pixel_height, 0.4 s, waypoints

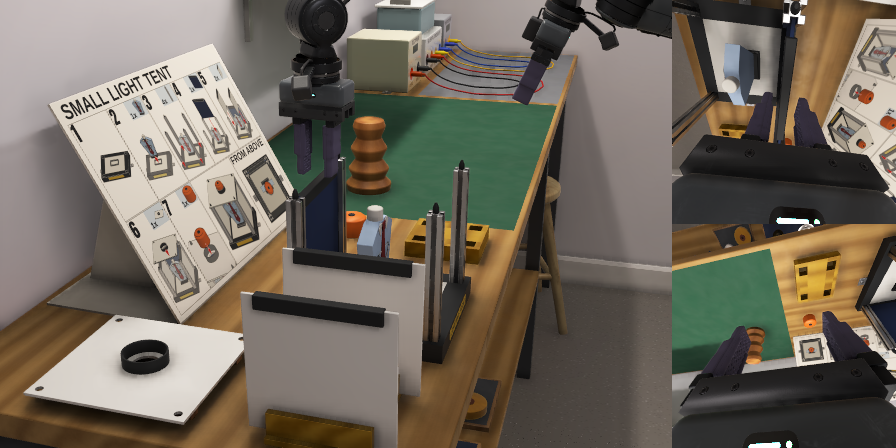R 323 338 1495, -36 93 10, -29 -1 -96, 94. L -29 380 1203, 0 100 0, -93 0 38, 30. Base. Camera 606, 0 36 93, 100 1 0

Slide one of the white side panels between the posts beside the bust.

R525088267 L328172231499541499500
